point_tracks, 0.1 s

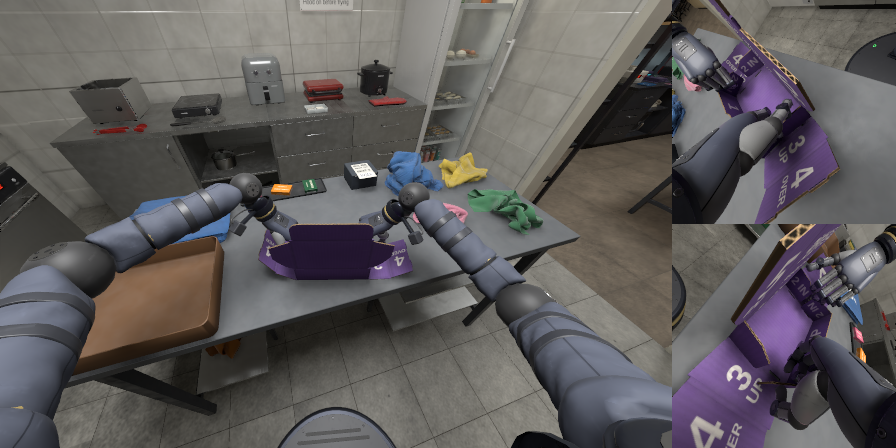R 106 69 708, 8 57 82, -99 12 1, 11, tips 18 29 107, 18 65 108, 6 44 78, -10 40 69, -21 39 59. L -159 81 669, -23 66 71, -97 -24 -10, 0, tips 64 -96 79, 23 -81 105, 5 -84 111, -13 -79 106, -31 -69 91. Base. Camera 1419, 0 -72 -70
0: (370.4, 223.4, 0.609)
1: (373.3, 244.4, 0.707)
2: (363.7, 245.6, 0.708)
3: (0.018, 0.029, 0.107)
4: (0.018, 0.065, 0.108)
5: (0.006, 0.044, 0.078)
6: (-0.010, 0.040, 0.069)
7: (-0.021, 0.039, 0.059)
10: (284.7, 223.5, 0.584)
11: (278.3, 249.3, 0.668)
12: (285.0, 250.8, 0.670)
13: (0.064, -0.096, 0.079)
14: (0.023, -0.081, 0.105)
15: (0.005, -0.084, 0.111)
16: (-0.013, -0.079, 0.106)
17: (-0.031, -0.069, 0.091)
base: (0.000, 0.000, 0.000)

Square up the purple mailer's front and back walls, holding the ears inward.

0: (366.4, 225.6, 0.604)
1: (370.0, 245.4, 0.704)
2: (360.6, 247.7, 0.703)
5: (0.006, 0.044, 0.079)
6: (-0.010, 0.040, 0.067)
10: (285.3, 225.1, 0.594)
11: (277.8, 250.8, 0.676)
12: (284.3, 252.3, 0.678)
13: (0.064, -0.097, 0.079)
14: (0.023, -0.081, 0.106)
16: (-0.015, -0.081, 0.108)
17: (-0.031, -0.069, 0.092)
